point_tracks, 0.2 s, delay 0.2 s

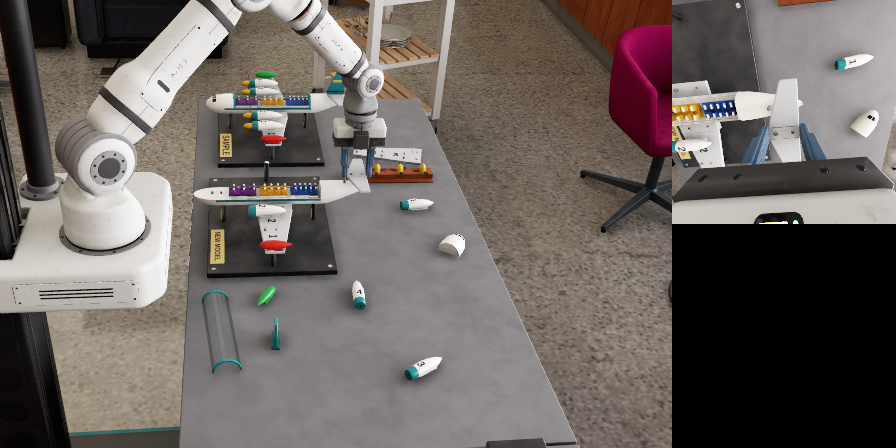R 46 -119 1830, -5 83 55, 99 -2 11, 43. Base. Camera 1073, 5 -83 -55
0: (358.9, 121.5, 1.764)
1: (341.6, 170.0, 1.826)
2: (369.4, 169.7, 1.833)
base: (0.000, 0.000, 0.000)

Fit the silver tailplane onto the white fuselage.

0: (352.8, 121.7, 1.794)
1: (338.2, 169.4, 1.857)
2: (361.2, 169.0, 1.863)
